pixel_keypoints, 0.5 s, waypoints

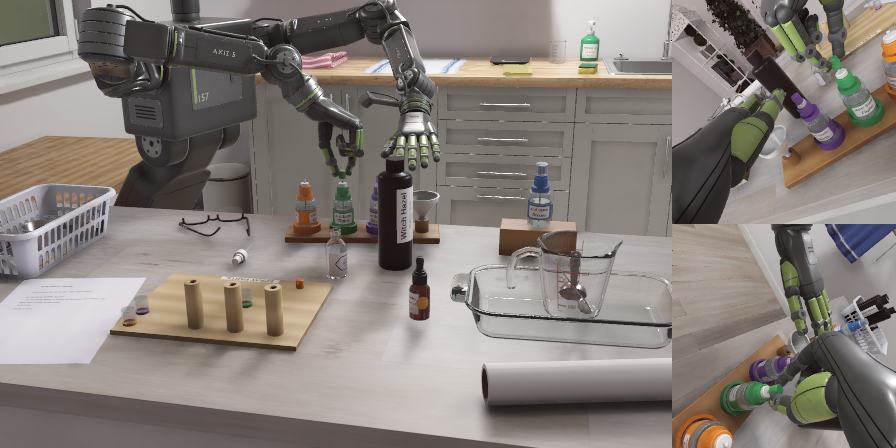R 11 -103 1465, 6 98 20, 97 -10 21, 2, tips 15 35 125, 16 59 126, 7 44 72, -10 40 64, -21 39 58. L 140 -88 1539, 0 100 2, 10 -2 99, 29, tips 56 -104 74, 27 -143 97, 5 -153 102, -17 -145 97, -40 -122 85. Base. Camera 512, -3 -95 -32

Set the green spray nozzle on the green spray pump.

R502321501501419502510417501t500504499i501495499m500500499r500501500l501501500 L570340500570433502570431498t501500500i500500500m500500500r500500501 B500500500
